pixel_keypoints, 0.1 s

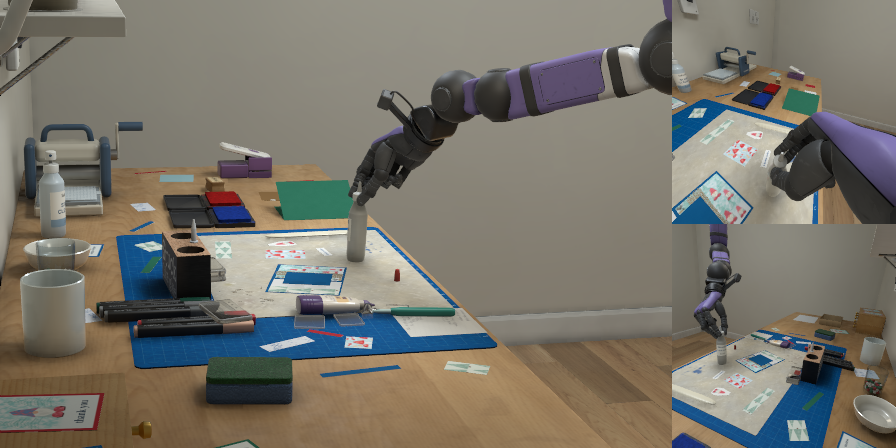R 40 -45 1751, -50 85 13, -17 -25 95, 13, tips 15 33 122, 24 62 122, 7 62 123, -8 29 71, -17 30 62. Camera 1240, 2 -97 -25

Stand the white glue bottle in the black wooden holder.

R562336495524437499522433492t501513495i499494498m500492497r500499496l501500498
